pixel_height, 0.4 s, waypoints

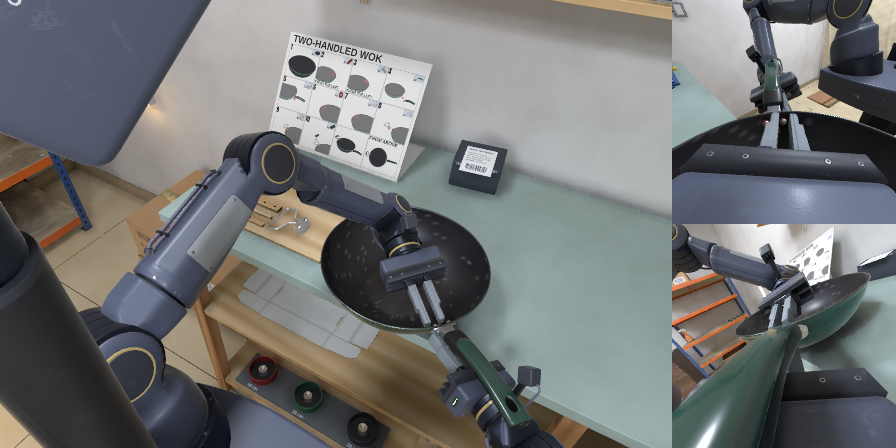R 177 679 456, -45 2 89, 85 32 42, 7. L 166 658 490, 26 22 -94, -96 15 -24, 14. Base. Camera 746, 0 67 74, 100 0 0

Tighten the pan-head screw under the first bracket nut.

R439340068500500500497 L433316088485482546496 B500500500
